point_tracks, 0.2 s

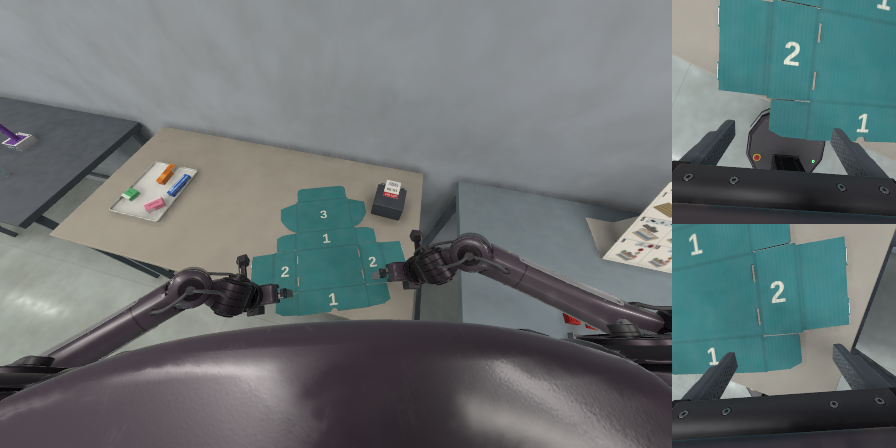R 175 156 682, -20 31 93, 98 1 20, 110. L -194 215 660, 11 32 94, 98 -17 -6, 110. Base. Camera 790, 0 -52 -85
0: (413.2, 269.5, 0.570)
1: (372.4, 275.1, 0.668)
2: (412.0, 273.5, 0.695)
10: (250.0, 295.6, 0.547)
11: (290.5, 292.7, 0.656)
12: (247.9, 299.5, 0.664)
base: (0.000, 0.000, 0.000)

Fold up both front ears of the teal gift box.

0: (411.4, 275.1, 0.572)
1: (372.0, 281.6, 0.671)
2: (411.9, 278.6, 0.695)
10: (250.1, 295.6, 0.547)
11: (290.6, 292.7, 0.656)
12: (247.9, 299.5, 0.664)
